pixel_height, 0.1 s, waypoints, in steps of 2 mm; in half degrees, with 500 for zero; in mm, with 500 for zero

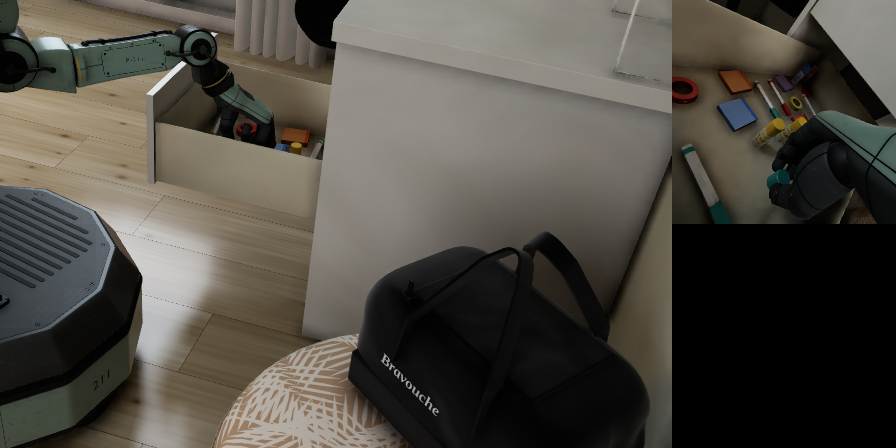R -90 907 1506, -5 99 -11, 96 7 26, 14, tips 20 39 148, 31 72 150, 8 73 149, -13 50 69. Camera 1271, 6 58 82, 99 -11 0

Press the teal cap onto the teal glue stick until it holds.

R242141196501486499486t501510497i499494498m501496498r499501498
